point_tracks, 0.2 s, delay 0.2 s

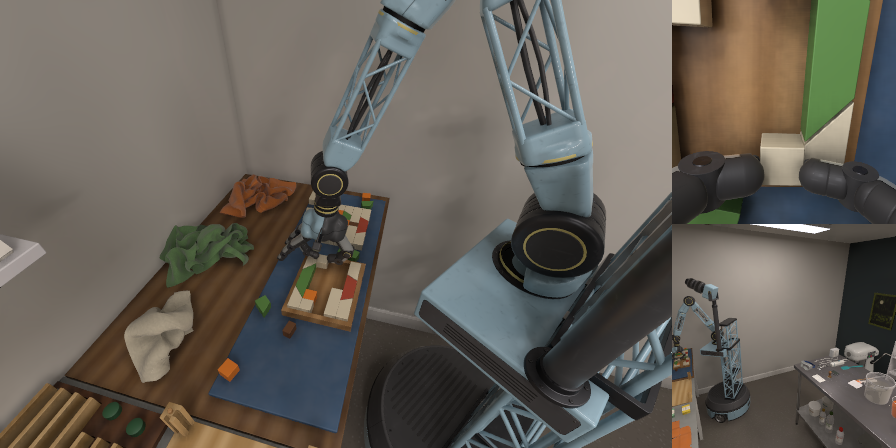R -38 96 863, -8 74 66, -97 -22 13, 22, tips 0 -25 158, 30 110 168, 0 20 161, -30 110 168. Camera 687, 3 -76 -65
0: (323.9, 225.7, 0.783)
1: (328.6, 259.0, 0.861)
2: (314.3, 255.6, 0.866)
3: (0.000, -0.025, 0.158)
4: (0.030, 0.110, 0.168)
5: (0.000, 0.020, 0.161)
6: (-0.030, 0.110, 0.168)

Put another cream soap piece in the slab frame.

0: (324.0, 225.7, 0.783)
1: (330.3, 259.4, 0.860)
2: (312.8, 255.2, 0.866)
3: (0.000, -0.028, 0.158)
4: (0.030, 0.119, 0.162)
5: (0.000, 0.025, 0.161)
6: (-0.030, 0.118, 0.163)
